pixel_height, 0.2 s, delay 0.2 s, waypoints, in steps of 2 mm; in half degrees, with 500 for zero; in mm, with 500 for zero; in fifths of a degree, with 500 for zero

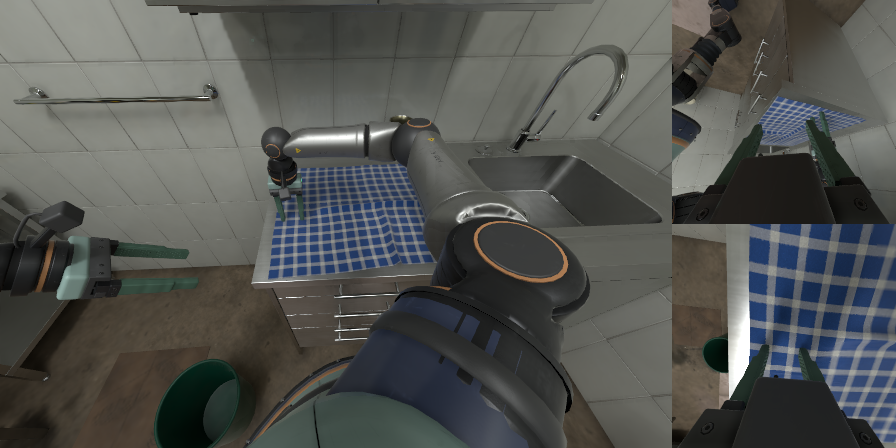R -128 473 456, 0 100 0, 100 0 10, 43. L -267 344 206, 58 71 40, -59 2 81, 63. Head -48 48. Camera 1396, 0 74 67, 100 0 0

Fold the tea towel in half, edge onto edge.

R292222460499494500501 L184266526
